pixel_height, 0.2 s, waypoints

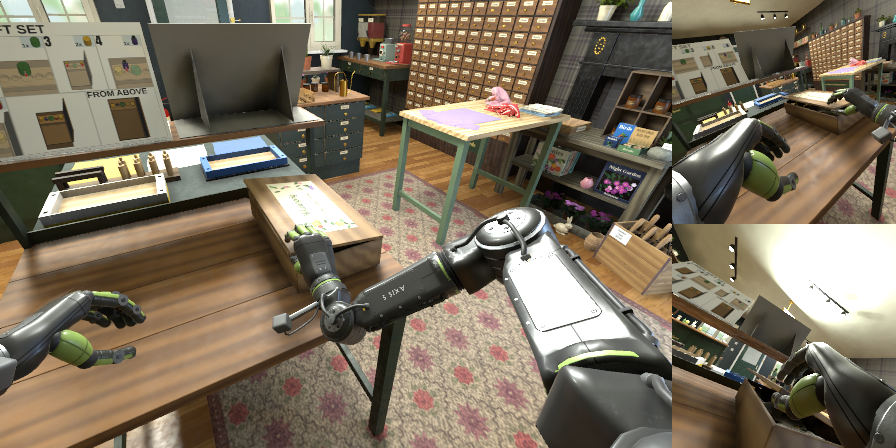R -94 422 537, -46 41 79, -8 -90 43, 18, tips 15 30 125, 21 63 125, 4 64 125, -12 63 121, -28 65 110. L -288 375 276, 40 83 39, 16 35 -92, 31, tips 15 -24 124, 21 -69 125, 4 -70 125, -12 -70 121, -27 -72 109. Base. Head -28 34. Camera 551, 0 56 83, 100 -1 0

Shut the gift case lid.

R290248124501498498498t501502500i500499500m500500500l500499500 L129333176500500500499t500500500m501499500r500500500l500500500 B500500500
